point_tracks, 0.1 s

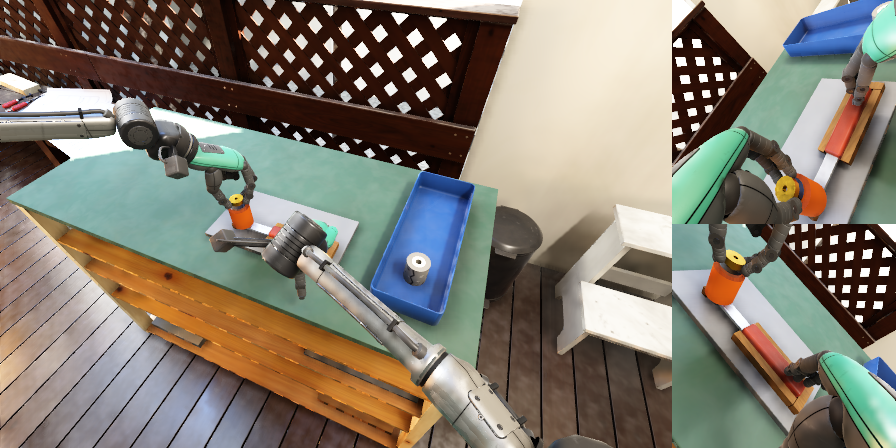R -55 75 603, 1 66 75, 8 -74 66, 96, tips 15 -12 123, 21 106 124, 4 106 125, -13 107 122, -28 104 102. L -200 -50 651, 0 68 73, -81 42 -40, 20, tips 15 -29 124, 24 -62 125, 5 -65 125, -10 -43 56, -22 -41 51. Base. Camera 541, -1 -68 -74
0: (300.0, 220.2, 0.513)
1: (300.8, 291.0, 0.564)
2: (309.7, 239.2, 0.641)
3: (0.015, -0.012, 0.123)
4: (0.021, 0.106, 0.124)
5: (0.004, 0.106, 0.125)
6: (-0.013, 0.107, 0.122)
7: (-0.028, 0.104, 0.102)
10: (219.9, 147.3, 0.563)
11: (226.0, 202.2, 0.643)
12: (244.4, 194.4, 0.659)
13: (0.015, -0.029, 0.124)
14: (0.024, -0.062, 0.125)
15: (0.005, -0.065, 0.125)
16: (-0.010, -0.043, 0.056)
17: (-0.022, -0.041, 0.051)
base: (0.000, 0.000, 0.000)

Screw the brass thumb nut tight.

0: (300.8, 221.2, 0.517)
1: (301.1, 292.3, 0.566)
2: (310.1, 241.1, 0.644)
5: (0.005, 0.104, 0.126)
10: (220.5, 147.4, 0.565)
11: (229.4, 199.3, 0.650)
12: (241.9, 197.0, 0.655)
13: (0.016, -0.044, 0.121)
14: (0.023, -0.056, 0.124)
15: (0.006, -0.058, 0.123)
17: (-0.021, -0.041, 0.050)
